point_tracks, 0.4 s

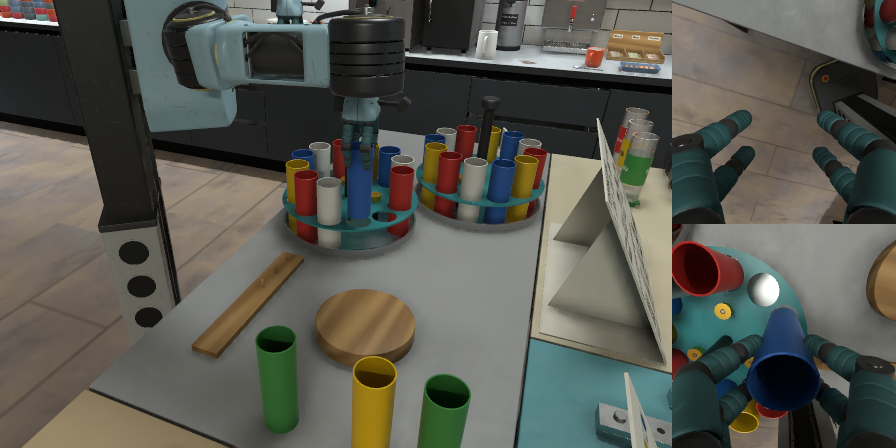R 48 -132 994, -1 87 50, -23 48 -85, 32, tips 19 -24 130, 19 24 130, -19 22 130, -19 -24 130. L -120 -475 1357, 0 87 50, -10 49 -86, 55, tips 19 36 131, 19 -35 131, -19 -35 131, -19 35 131. Base. Camera 593, 0 -87 -50
0: (360.9, 96.4, 0.934)
1: (361.4, 151.8, 1.016)
2: (356.4, 161.4, 0.972)
3: (0.019, -0.024, 0.130)
4: (0.019, 0.024, 0.130)
5: (-0.019, 0.022, 0.130)
6: (-0.019, -0.024, 0.130)
10: (288.6, -0.5, 1.298)
11: (288.0, 50.4, 1.325)
12: (293.0, 45.2, 1.390)
13: (0.019, 0.036, 0.131)
14: (0.019, -0.035, 0.131)
15: (-0.019, -0.035, 0.131)
16: (-0.019, 0.035, 0.131)
base: (0.000, 0.000, 0.000)

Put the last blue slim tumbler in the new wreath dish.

0: (360.5, 102.5, 0.939)
1: (360.4, 158.3, 1.015)
2: (357.0, 165.4, 0.984)
3: (0.018, -0.011, 0.126)
4: (0.019, 0.000, 0.121)
5: (-0.019, 0.000, 0.121)
6: (-0.019, 0.000, 0.121)
10: (288.4, -0.5, 1.298)
11: (287.9, 50.4, 1.325)
12: (292.9, 45.2, 1.390)
16: (-0.019, 0.035, 0.132)
